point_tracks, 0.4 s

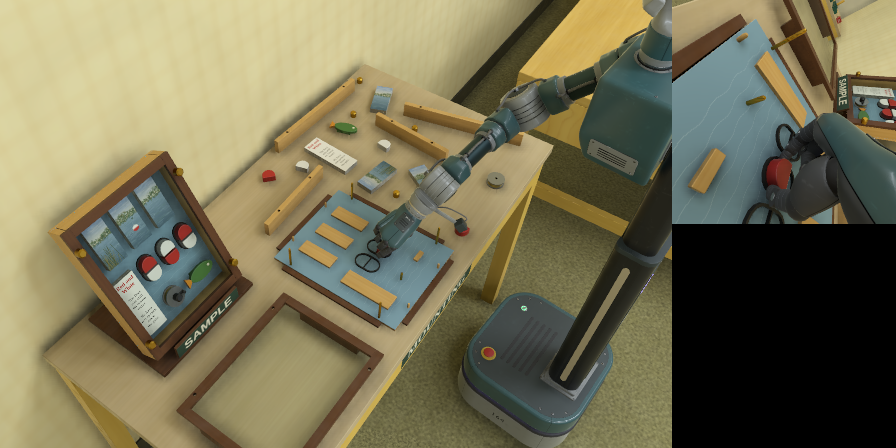R 123 61 1633, -31 40 86, -63 59 -50, 18, tips 14 24 124, 14 69 125, 6 45 62, -10 43 56, -22 42 51. Base. Camera 1326, 0 -63 -77
0: (403.9, 228.7, 1.530)
1: (389.0, 242.8, 1.643)
2: (379.9, 252.2, 1.624)
3: (0.014, 0.024, 0.124)
4: (0.014, 0.069, 0.125)
5: (0.006, 0.045, 0.062)
6: (-0.010, 0.043, 0.056)
7: (-0.022, 0.042, 0.051)
base: (0.000, 0.000, 0.000)

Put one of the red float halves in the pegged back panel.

0: (403.7, 228.6, 1.530)
1: (389.3, 242.2, 1.644)
2: (379.3, 252.5, 1.623)
3: (0.014, 0.022, 0.124)
4: (0.014, 0.071, 0.125)
7: (-0.021, 0.041, 0.052)
